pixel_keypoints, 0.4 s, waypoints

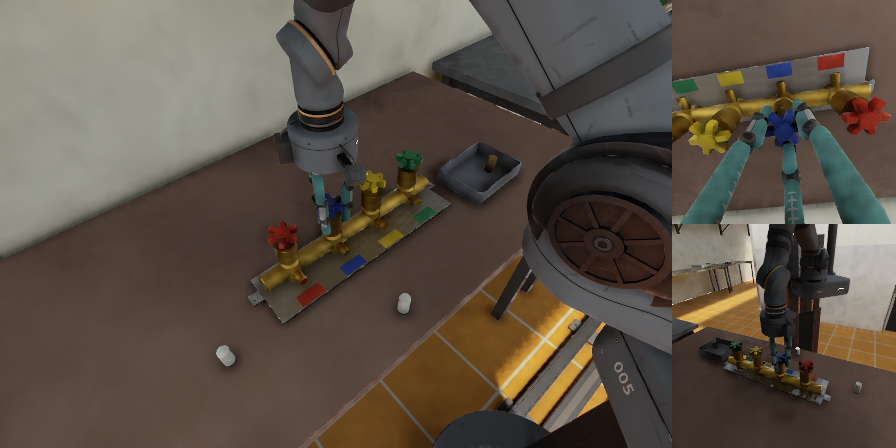R -9 -14 635, 5 67 74, -31 71 -63, 39. Base. Camera 552, -6 -67 -74

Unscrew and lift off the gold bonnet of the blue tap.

R489408500491481480497492520 B500500500
